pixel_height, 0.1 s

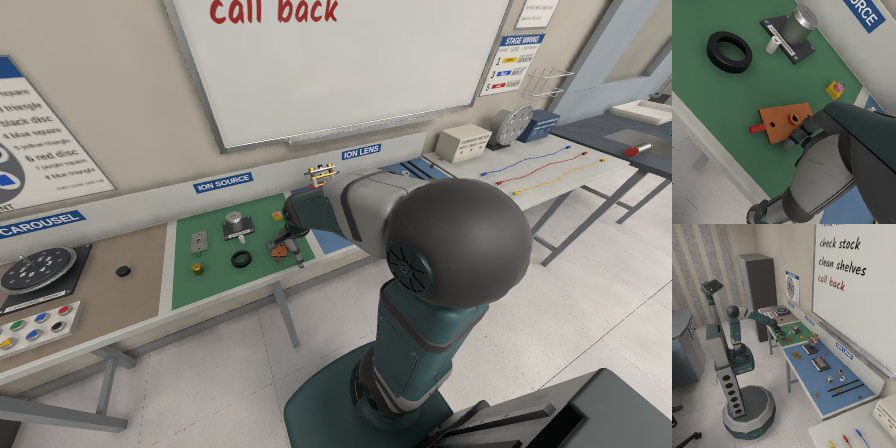R -125 542 426, 11 98 -17, -53 20 82, 49, tips 15 3 125, 15 90 125, 6 43 74. Base. Head -27 44. Camera 566, 0 69 72, 100 0 0

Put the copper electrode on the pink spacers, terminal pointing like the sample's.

R284257023499493500501t500499500i500501500m500500499 B500500500
